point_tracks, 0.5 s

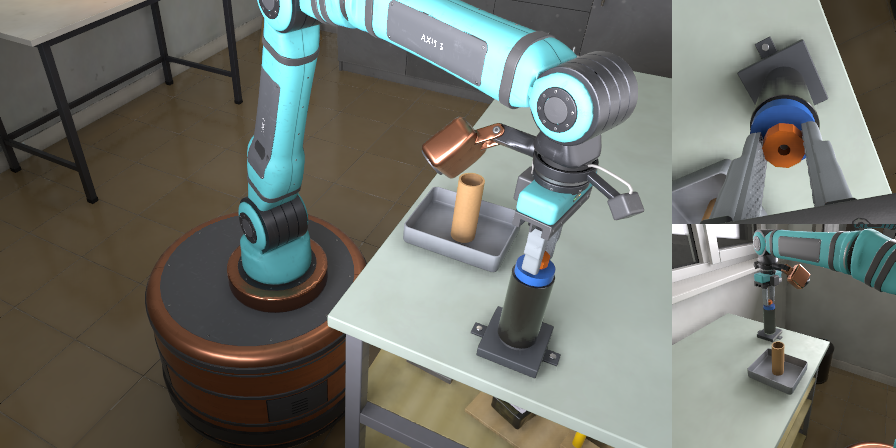R 262 42 771, 0 78 62, -67 46 -58, 27. Camera 686, -1 -78 -62
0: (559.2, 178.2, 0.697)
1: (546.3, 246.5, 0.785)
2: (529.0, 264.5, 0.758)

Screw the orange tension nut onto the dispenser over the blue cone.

0: (559.2, 177.7, 0.698)
1: (525.9, 240.9, 0.794)
2: (551.4, 269.6, 0.750)
